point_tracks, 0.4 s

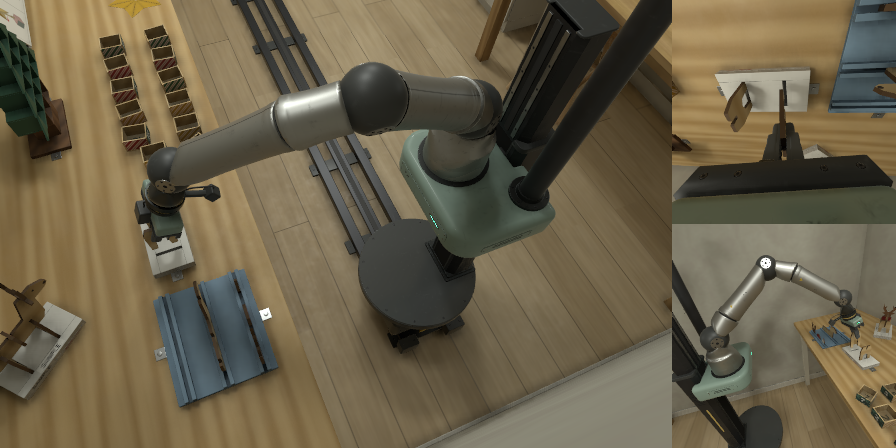R -366 19 988, -40 49 77, 39 86 -34, 6. Base. Camera 1816, 3 -48 -87
0: (162.5, 201.4, 0.895)
1: (153.2, 227.1, 0.992)
2: (156.5, 238.0, 0.983)
base: (0.000, 0.000, 0.000)

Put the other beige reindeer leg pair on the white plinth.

0: (162.8, 202.8, 0.898)
1: (154.1, 229.0, 0.995)
2: (156.6, 237.5, 0.988)
